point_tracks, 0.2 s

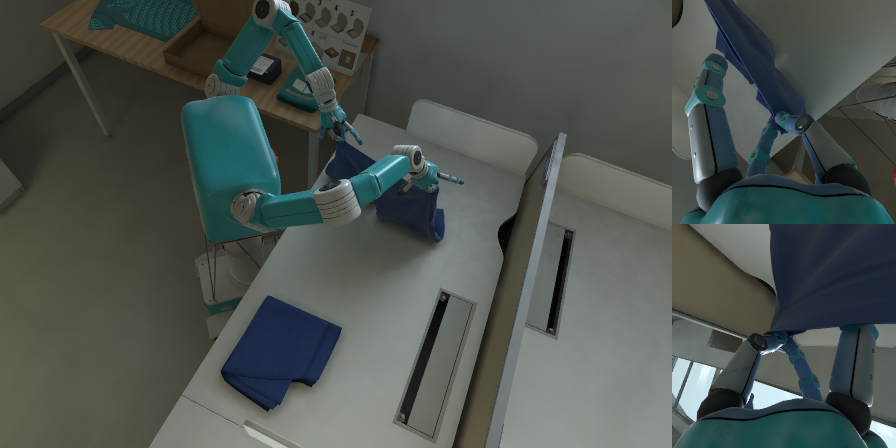R 313 -123 1387, 56 28 78, 13 -96 25, 0, tips 0 -3 123, 75 0 122, 0 5 121, -83 0 119. L 16 -275 1461, 30 70 64, -49 69 -53, 0, tips 0 -4 121, 76 0 121, 0 -12 127, -85 0 118. Base. Camera 1392, 7 -55 -84
0: (419.1, 169.4, 1.293)
1: (434.6, 186.7, 1.385)
2: (435.1, 180.7, 1.390)
3: (0.000, -0.003, 0.123)
4: (0.075, 0.000, 0.122)
5: (0.000, 0.005, 0.121)
6: (-0.083, 0.000, 0.119)
10: (328.5, 108.2, 1.384)
11: (338.3, 141.6, 1.456)
12: (341.2, 138.0, 1.467)
13: (0.000, -0.004, 0.121)
14: (0.076, 0.000, 0.121)
15: (0.000, -0.012, 0.127)
16: (-0.085, 0.000, 0.118)
base: (0.000, 0.000, 0.000)

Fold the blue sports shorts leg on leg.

0: (416.3, 177.4, 1.297)
1: (430.3, 195.4, 1.389)
2: (430.9, 189.5, 1.395)
3: (0.000, 0.028, 0.094)
4: (0.075, 0.000, 0.121)
5: (0.000, -0.032, 0.082)
6: (-0.085, 0.000, 0.117)
10: (325.1, 116.6, 1.390)
11: (334.3, 149.9, 1.461)
12: (337.3, 146.4, 1.471)
13: (0.000, -0.032, 0.094)
15: (0.000, 0.037, 0.074)
base: (0.000, 0.000, 0.001)
